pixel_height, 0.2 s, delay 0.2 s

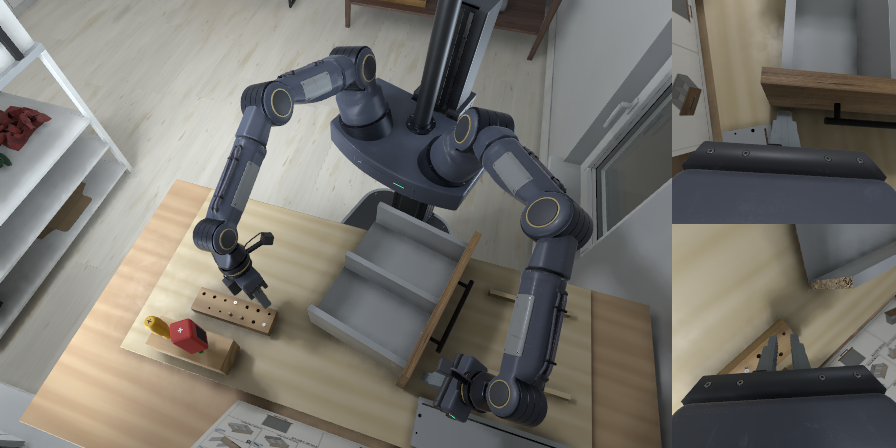R -189 898 320, 29 91 -28, 61 -40 -69, 18. L 182 878 137, -43 86 28, 54 -1 84, 0. Base. Camera 988, -1 86 51, 100 2 0

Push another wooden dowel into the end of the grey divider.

R250303094495479527500 L428378109 B500500500
